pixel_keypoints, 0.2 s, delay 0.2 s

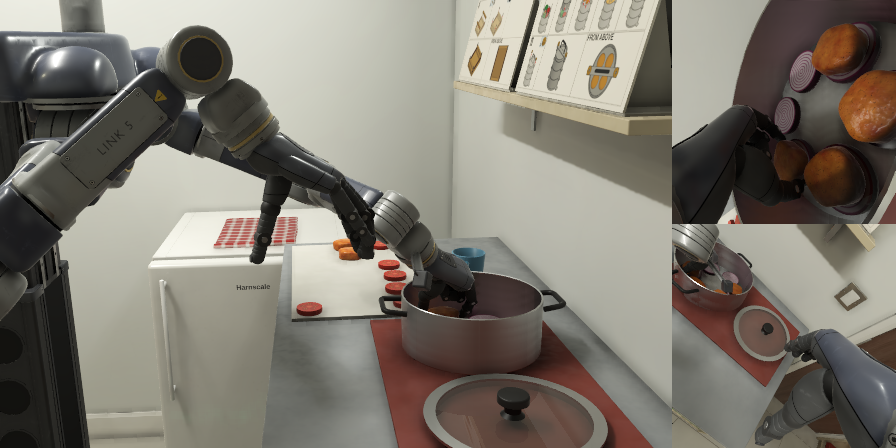R -29 28 769, 2 97 25, 98 -8 20, 96, tips 15 -12 123, 21 106 124, 4 106 125, -13 107 122, -28 104 102. L 187 155 1181, -6 78 63, -99 6 -16, 33, tips 15 -14 125, 15 -80 125, 6 -44 66, -10 -41 60, -22 -40 54. Base. Camera 490, -2 -97 -25

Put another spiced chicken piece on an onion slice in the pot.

R469378500t500500500 L618555500591635500623630501t500504500i500497500m500500504r500501503l501501503 B500500500
